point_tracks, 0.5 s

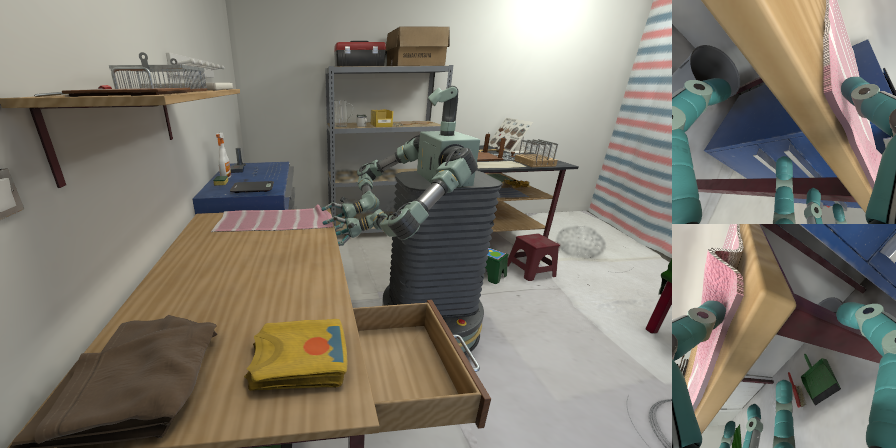R -41 -23 1697, -93 37 -5, 31 85 43, 102, tips 0 -61 146, 50 29 147, -50 29 147. L -29 48 1530, -95 29 13, -31 -87 -37, 102, tips 0 61 146, 50 -29 147, -51 -29 146. Base. Camera 1379, -1 -92 -39
0: (348.6, 210.1, 1.703)
1: (323.1, 208.3, 1.671)
2: (330.7, 228.5, 1.723)
3: (0.000, -0.061, 0.146)
4: (0.050, 0.029, 0.147)
5: (-0.050, 0.029, 0.147)
10: (353.5, 226.0, 1.514)
11: (324.5, 221.9, 1.507)
12: (332.9, 244.5, 1.552)
13: (0.000, 0.061, 0.146)
14: (0.050, -0.029, 0.147)
15: (-0.051, -0.029, 0.146)
base: (0.000, 0.000, 0.000)

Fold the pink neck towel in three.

0: (350.6, 210.1, 1.705)
1: (325.7, 209.9, 1.676)
2: (332.4, 227.5, 1.721)
3: (0.000, -0.052, 0.147)
5: (-0.050, 0.029, 0.146)
10: (356.1, 226.0, 1.516)
11: (327.3, 222.4, 1.510)
12: (335.5, 244.2, 1.554)
13: (0.000, 0.054, 0.146)
